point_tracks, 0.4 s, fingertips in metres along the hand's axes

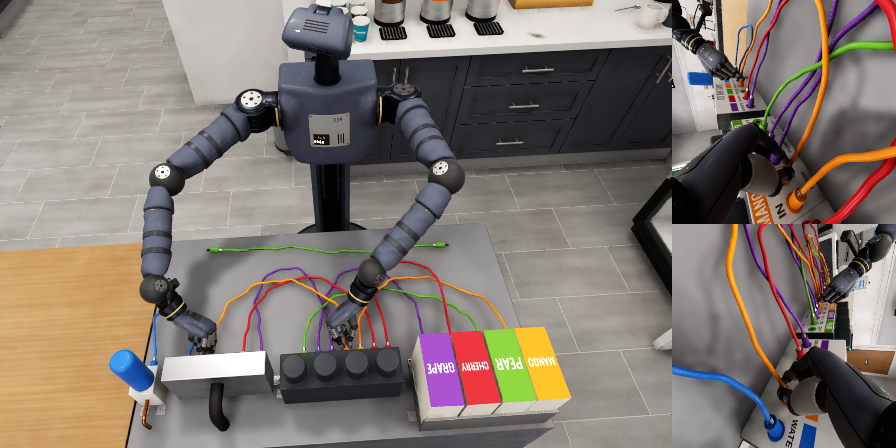R -357 349 1172, -1 97 24, 100 -1 9, 0, tips 14 48 122, 15 65 127, 7 45 63, -10 43 56, -22 42 51. L 28 325 1180, 19 96 20, 98 -17 -12, 0, tips 16 -40 123, 16 -57 126, 7 -45 63, -10 -43 56, -22 -42 51. Base. Camera 2052, -2 -62 -79
0: (199.5, 311.5, 1.143)
1: (198.4, 352.8, 1.171)
2: (206.0, 352.5, 1.173)
3 thumb: (0.014, 0.048, 0.122)
4 index: (0.015, 0.065, 0.127)
5 middle: (0.007, 0.045, 0.063)
6 ring: (-0.010, 0.043, 0.056)
7 little: (-0.022, 0.042, 0.051)
10: (336.9, 302.0, 1.156)
11: (348.8, 342.5, 1.179)
12: (341.5, 343.5, 1.181)
13 thumb: (0.016, -0.040, 0.123)
14 index: (0.016, -0.057, 0.126)
15 middle: (0.007, -0.045, 0.063)
16 ring: (-0.010, -0.043, 0.056)
17 little: (-0.022, -0.042, 0.051)
base: (0.000, 0.000, 0.000)

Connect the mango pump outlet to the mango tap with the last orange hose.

0: (199.6, 311.1, 1.143)
1: (196.9, 352.5, 1.171)
2: (207.5, 352.1, 1.173)
3 thumb: (0.015, 0.029, 0.125)
4 index: (0.015, 0.062, 0.125)
5 middle: (0.007, 0.044, 0.070)
6 ring: (-0.010, 0.040, 0.065)
7 little: (-0.021, 0.039, 0.059)
10: (336.9, 302.1, 1.156)
11: (350.1, 342.4, 1.178)
12: (340.2, 343.8, 1.181)
13 thumb: (0.015, -0.030, 0.125)
14 index: (0.015, -0.063, 0.125)
15 middle: (0.007, -0.044, 0.070)
16 ring: (-0.010, -0.041, 0.062)
17 little: (-0.021, -0.040, 0.058)
